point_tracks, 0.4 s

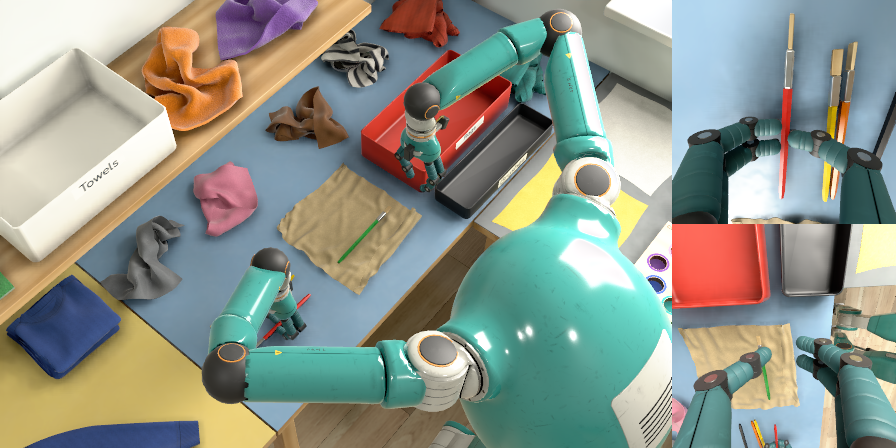R 177 -99 1862, 5 58 81, 76 51 -41, 27, tips 0 -22 146, 12 21 147, -12 21 147. L -116 211 1817, 3 56 83, -75 -54 39, 5, tips 0 13 129, 12 -10 130, -12 -10 130. Base. Camera 1614, -4 -57 -82
0: (419.5, 139.6, 1.764)
1: (409.1, 171.2, 1.871)
2: (426.4, 181.9, 1.852)
3: (0.000, -0.022, 0.146)
4: (0.012, 0.021, 0.147)
5: (-0.012, 0.021, 0.147)
10: (274.6, 295.9, 1.718)
11: (275.2, 320.7, 1.822)
12: (284.0, 327.9, 1.812)
13: (0.000, 0.013, 0.129)
14: (0.012, -0.010, 0.130)
15: (-0.012, -0.010, 0.130)
base: (0.000, 0.000, 0.000)

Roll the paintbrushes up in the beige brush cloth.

0: (419.4, 139.6, 1.764)
1: (409.0, 171.2, 1.871)
2: (426.4, 181.9, 1.852)
3: (0.000, -0.023, 0.146)
10: (274.1, 293.5, 1.711)
11: (275.7, 319.4, 1.814)
12: (282.6, 325.0, 1.806)
13: (0.000, 0.010, 0.128)
14: (0.012, -0.008, 0.129)
15: (-0.012, -0.007, 0.129)
